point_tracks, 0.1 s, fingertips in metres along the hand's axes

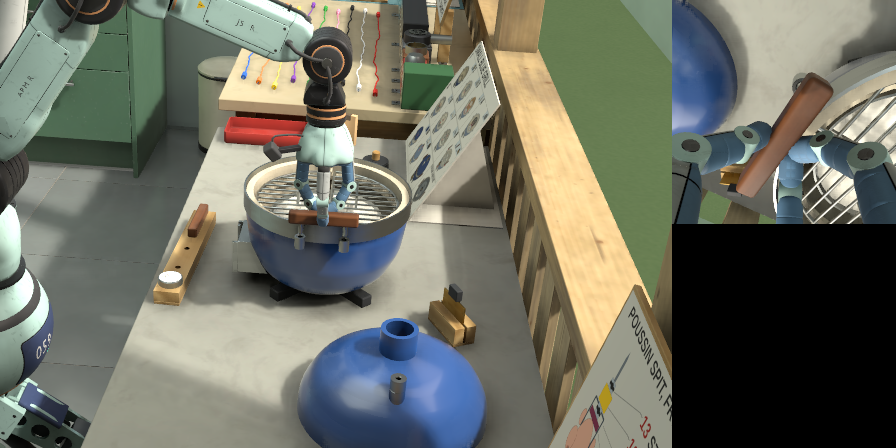R -20 -17 1541, -3 91 40, 3 -40 92, 11, tips 0 -18 146, 4 10 141, -6 10 142. Base. Camera 901, 6 -89 -46
0: (324.5, 139.6, 1.493)
1: (322.0, 216.1, 1.527)
2: (322.9, 208.5, 1.555)
3 thumb: (0.000, -0.018, 0.146)
4 index: (0.004, 0.010, 0.141)
5 middle: (-0.006, 0.010, 0.142)
base: (0.000, 0.000, 0.000)

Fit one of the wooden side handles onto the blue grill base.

0: (323.6, 142.6, 1.495)
1: (321.6, 220.8, 1.523)
2: (322.9, 209.7, 1.563)
3 thumb: (0.000, 0.015, 0.124)
4 index: (-0.020, -0.012, 0.116)
5 middle: (0.020, -0.012, 0.117)
